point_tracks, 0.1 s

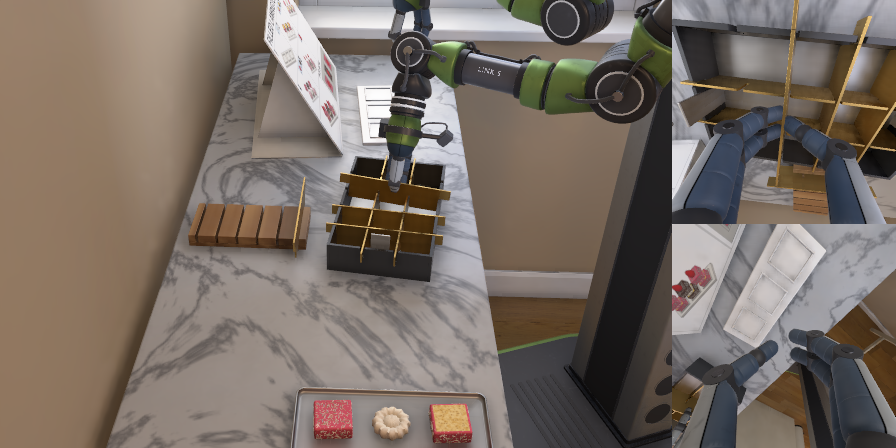R 156 -380 1700, 0 81 59, 74 -40 54, 12, tips 0 -15 145, 12 14 146, -12 14 146. L 108 -75 1442, -7 72 69, -19 67 -72, 0, tips 0 7 144, 12 -7 146, -12 -7 146. Base. Camera 1725, 0 -80 -59
0: (410.8, -8.8, 1.629)
1: (402.6, 48.0, 1.692)
2: (412.8, 43.9, 1.709)
3: (0.000, -0.015, 0.145)
4: (0.012, 0.014, 0.146)
5: (-0.012, 0.014, 0.146)
10: (402.8, 129.1, 1.359)
11: (393.5, 185.4, 1.435)
12: (395.1, 178.5, 1.449)
13: (0.000, 0.007, 0.144)
14: (0.012, -0.007, 0.146)
15: (-0.012, -0.007, 0.146)
base: (0.000, 0.000, 0.000)

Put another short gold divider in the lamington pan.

0: (410.8, -8.8, 1.630)
1: (402.5, 48.0, 1.692)
2: (412.6, 43.9, 1.709)
4: (0.012, 0.013, 0.146)
5: (-0.012, 0.013, 0.146)
10: (398.2, 133.8, 1.367)
11: (392.9, 190.2, 1.442)
12: (394.3, 183.2, 1.456)
13: (0.000, -0.019, 0.128)
14: (0.012, 0.017, 0.132)
15: (-0.012, 0.017, 0.132)
